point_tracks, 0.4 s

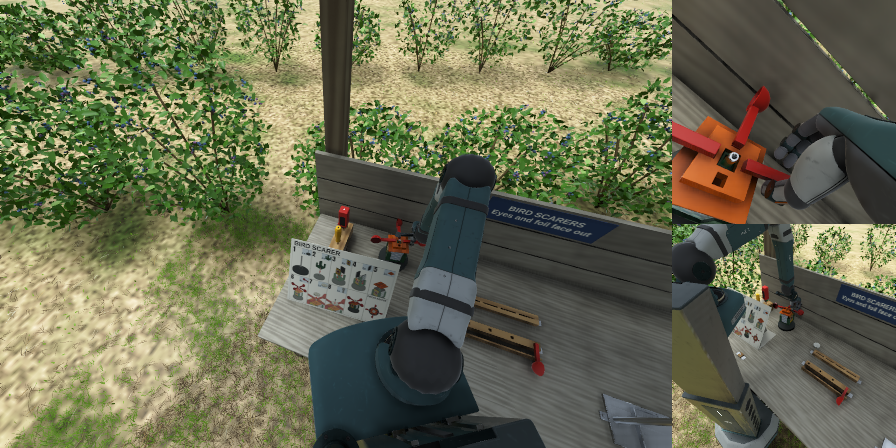R 333 68 1059, 0 61 79, 36 -74 57, 29, tips 15 25 124, 21 69 125, 4 68 125. Base. Camera 1051, 0 -60 -80
0: (418.9, 221.8, 0.964)
1: (410.4, 243.1, 1.045)
2: (412.4, 234.3, 1.073)
3: (0.015, 0.025, 0.124)
4: (0.021, 0.069, 0.125)
5: (0.004, 0.068, 0.125)
base: (0.000, 0.000, 0.000)

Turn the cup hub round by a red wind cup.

0: (410.9, 217.4, 0.980)
1: (409.1, 238.9, 1.059)
2: (408.4, 229.8, 1.088)
4: (0.021, 0.070, 0.125)
5: (0.004, 0.069, 0.125)
